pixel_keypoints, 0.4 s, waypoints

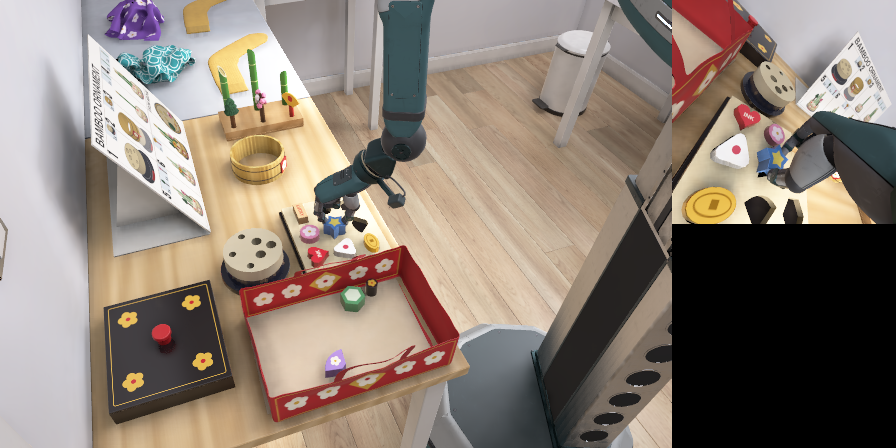R -2 -8 1032, -1 61 79, -100 -3 2, 12, tips 15 29 124, 15 66 126, 6 45 64. Base. Camera 780, 0 -70 -71

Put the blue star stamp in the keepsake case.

R501443490503493501493495498t500507499i501493498m500500500 B500500500
